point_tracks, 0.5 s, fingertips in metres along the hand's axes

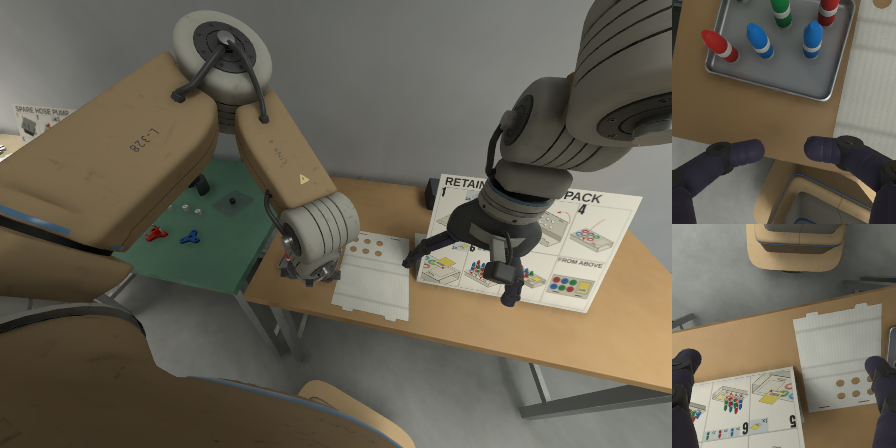R 187 86 350, 0 71 71, -90 -31 31, 126, tips 0 -74 146, 0 74 147. L -61 131 546, -10 40 91, 99 7 8, 27, tips 0 22 130, 0 -21 130. Base. Camera 572, 0 -70 -71
0: (492.5, 223.9, 0.265)
1: (507.6, 297.3, 0.327)
2: (407.8, 260.7, 0.373)
3 thumb: (0.000, -0.074, 0.146)
4 index: (0.000, 0.074, 0.147)
10: (309.9, 265.6, 0.436)
11: (319.8, 277.0, 0.548)
12: (300.3, 276.1, 0.544)
13 thumb: (0.000, 0.022, 0.130)
14 index: (0.000, -0.021, 0.130)
base: (0.000, 0.000, 0.000)

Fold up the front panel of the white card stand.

0: (491.7, 223.9, 0.265)
1: (507.1, 297.2, 0.327)
2: (407.4, 260.7, 0.374)
10: (312.2, 273.7, 0.401)
11: (327.5, 303.3, 0.486)
12: (306.8, 298.7, 0.494)
14 index: (0.000, -0.022, 0.130)
